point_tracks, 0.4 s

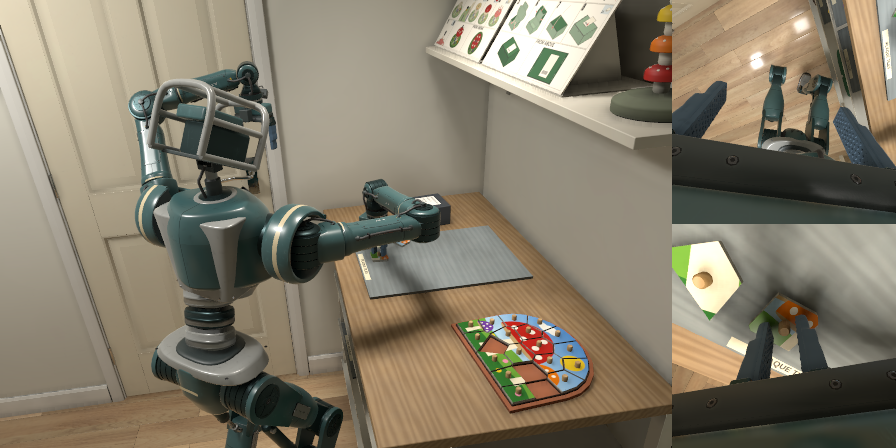R 137 85 1620, 8 90 44, 81 20 -56, 24. L -238 -246 1553, 7 89 44, 85 17 -49, 110. Base. Camera 834, -7 -89 -44
0: (376.3, 215.8, 1.568)
1: (372.1, 248.1, 1.633)
2: (383.9, 251.4, 1.608)
10: (251.2, 103.0, 1.500)
11: (274.0, 144.3, 1.521)
12: (240.8, 140.3, 1.585)
base: (0.000, 0.000, 0.000)

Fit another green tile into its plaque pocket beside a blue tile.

0: (376.3, 216.0, 1.567)
1: (375.2, 249.2, 1.626)
2: (380.7, 250.7, 1.614)
10: (251.1, 102.9, 1.500)
11: (273.9, 144.2, 1.521)
12: (240.7, 140.3, 1.584)
